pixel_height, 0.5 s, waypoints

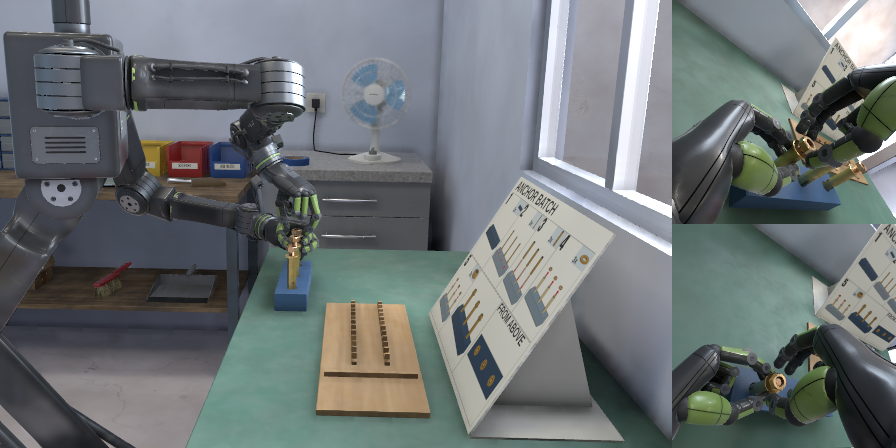R -77 323 1350, -2 100 -2, 94 1 -33, 30, tips 15 24 124, 24 69 125, 6 70 125, -10 40 66, -22 39 60. L -75 362 1354, 10 14 -98, -99 0 -10, 11, tips 15 -32 124, 23 -58 126, 7 -59 125, -10 -43 56, -22 -41 51. Base. Camera 441, 0 23 97, 100 -2 0

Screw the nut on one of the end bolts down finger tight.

R296227117503382502501t500499500m500501500r500500500l500500500 L296245077500500500489t500482494i498509497m499508496r500500500l500500500 B500500500
